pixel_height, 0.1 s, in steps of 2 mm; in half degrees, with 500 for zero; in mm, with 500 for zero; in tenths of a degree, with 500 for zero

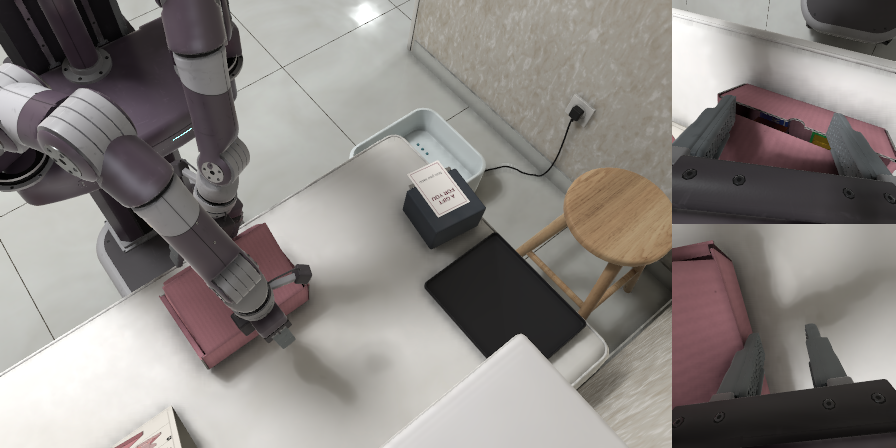R -80 991 331, 23 97 -3, 58 -16 -80, 44. L -220 949 469, -29 93 -21, 74 36 58, 94. Base. Camera 1754, 2 88 48, 100 -2 0

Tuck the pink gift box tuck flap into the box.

R277328381500500500501 L199245404501498499500 B500500500
